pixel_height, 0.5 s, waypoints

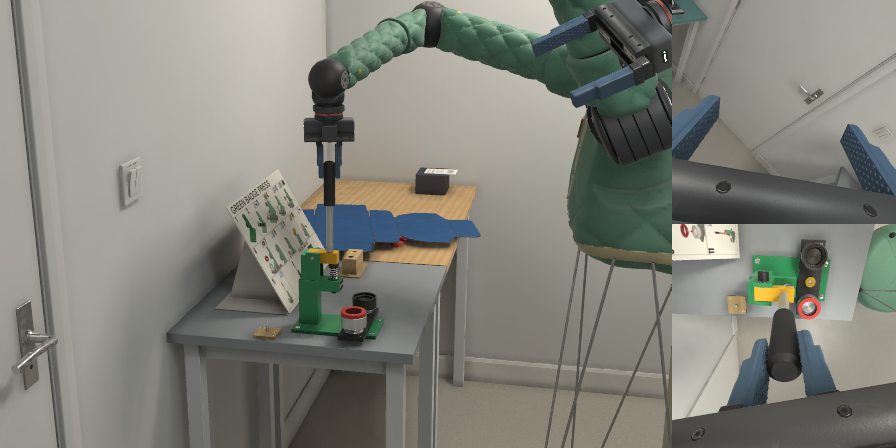R -19 470 2029, 0 100 -1, 100 0 4, 26. L 274 138 1142, -91 40 -4, -22 -41 89, 110. Base. Camera 842, 0 28 96, 100 1 0

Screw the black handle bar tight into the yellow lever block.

R328171372501522500512 L560069703500500500500 B500500500
